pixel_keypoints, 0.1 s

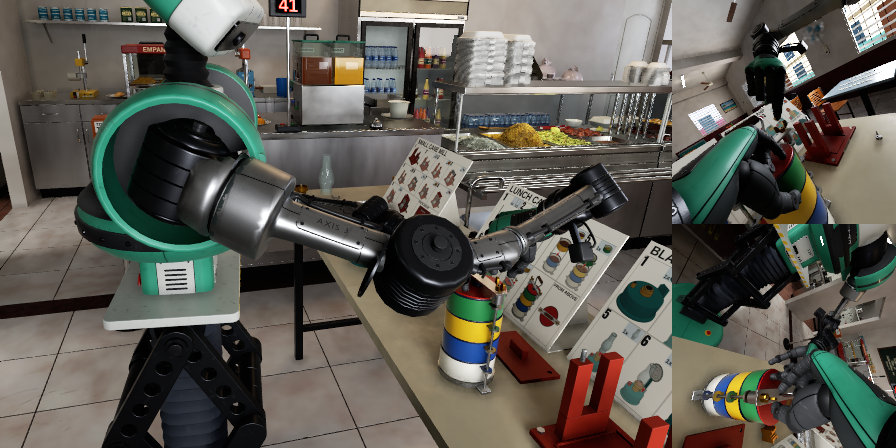R 293 81 886, 10 68 72, -95 -15 27, 5, tips 15 32 124, 16 61 126, 6 43 74, -10 40 66, -22 40 59. L 217 125 966, 36 93 -7, -80 34 49, 29, tips 15 -16 125, 15 -78 125, 6 -43 74, -10 -41 66, -22 -39 59. Base. Camera 646, 2 -94 -35

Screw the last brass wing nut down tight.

R678501499673567505656566501t500500500i500500500m500500500r500500500l500500500 L589515503602606502618599510t500500500i501516498m500500500r500500500l500500499 B500500500
